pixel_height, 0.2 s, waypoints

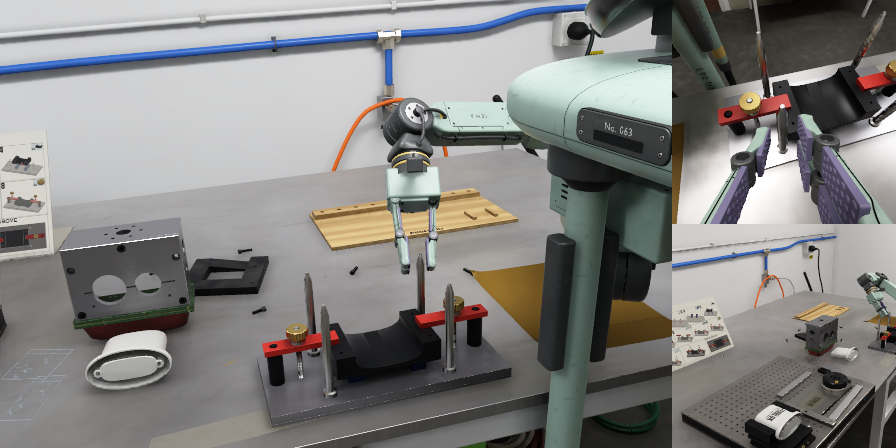R 102 382 855, -3 71 -71, -100 -1 4, 26. Base. Camera 516, -2 35 94, 100 6 0

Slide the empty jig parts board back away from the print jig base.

R422242140501525500540 B500500500
